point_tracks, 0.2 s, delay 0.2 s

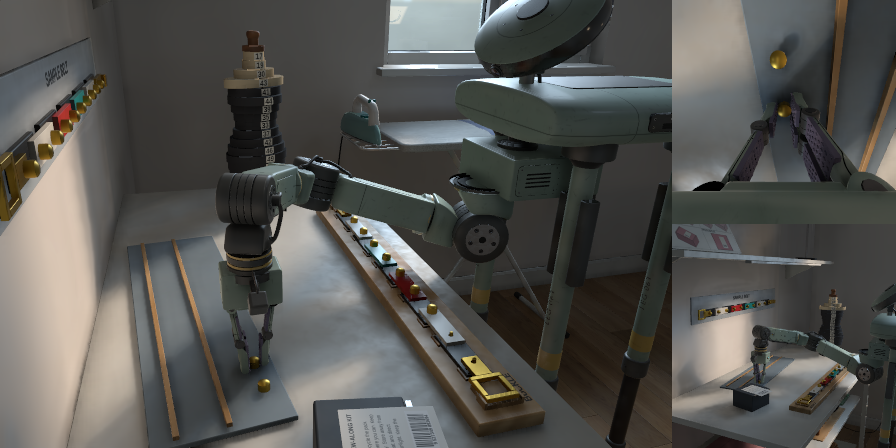R -124 195 824, -2 93 36, -96 8 -26, 16. Base. Camera 514, 2 -93 -37
0: (249.6, 281.6, 0.780)
1: (264.7, 351.2, 0.829)
2: (240.5, 354.7, 0.819)
base: (0.000, 0.000, 0.000)

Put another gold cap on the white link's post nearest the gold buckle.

0: (255.8, 254.0, 0.766)
1: (270.3, 326.5, 0.814)
2: (246.8, 329.7, 0.805)
